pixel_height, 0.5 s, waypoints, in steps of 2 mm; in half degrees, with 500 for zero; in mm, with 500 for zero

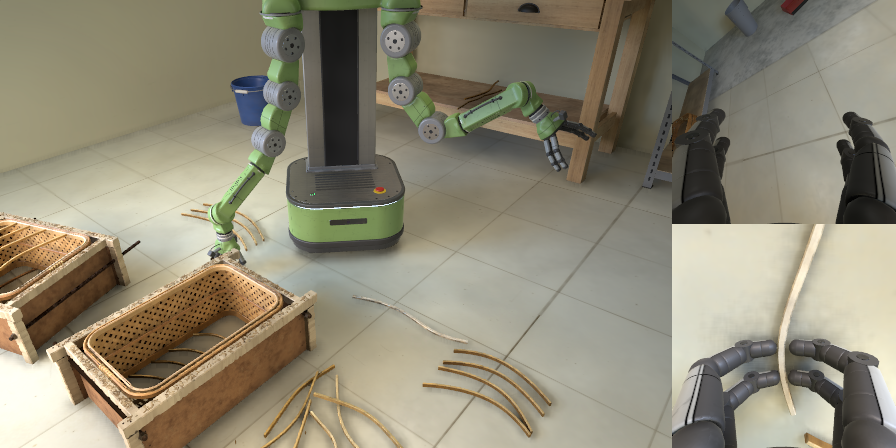R -432 1133 1587, 0 100 0, -86 0 51, 12, tips 19 -15 130, 18 13 130, -18 12 130, -18 -12 130. L 747 651 1528, 69 64 -34, -71 48 -52, 126, tips 18 74 147, 18 -74 147, -18 -74 147, -18 74 147. Camera 1130, -1 51 86, 100 3 0

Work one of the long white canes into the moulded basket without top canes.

R230270000500500500494t500501500i500496500m500498500r500502500 L574150239500500501500r500500500
